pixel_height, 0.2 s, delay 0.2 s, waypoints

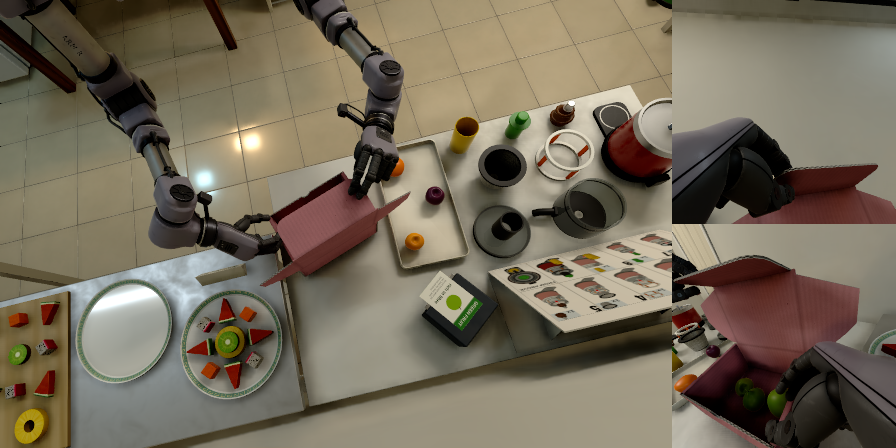R -235 819 258, 48 68 56, 66 15 -74, 31, tips 15 24 124, 22 69 125, 5 70 126, -11 40 66, -27 38 60. L -34 677 284, -40 32 -86, -27 86 44, 10, tips 11 -38 124, 21 -59 125, 5 -66 127, -12 -43 56, -28 -40 51. Base. Camera 938, -10 95 30, 99 10 0

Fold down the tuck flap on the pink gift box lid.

R270224128501500500501t500499500i500500501m500501500r500500501l500500501 L361166290521499513522t503513500i501489500m500494498r500502508l501503508 B500500500
